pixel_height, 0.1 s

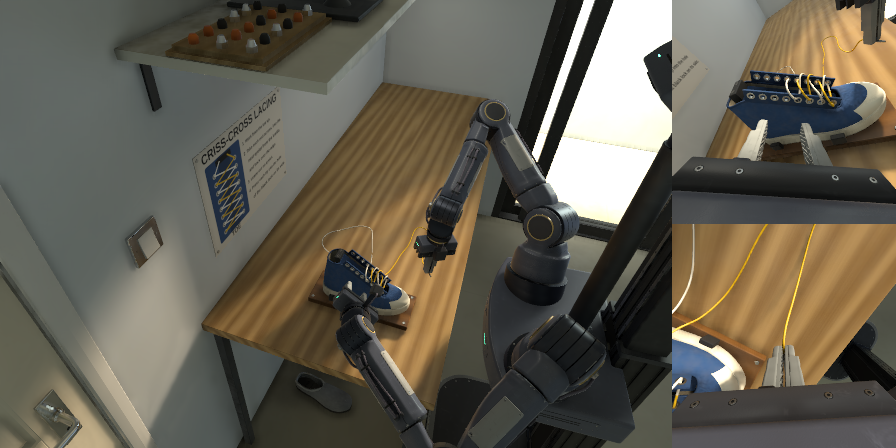R 282 962 920, -7 100 1, 98 7 20, 3. L 57 911 783, 4 41 91, 77 56 -29, 42. Base. Camera 1047, 0 65 76, 100 0 0

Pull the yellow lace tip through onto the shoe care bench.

R416260114500516509501 L355291137
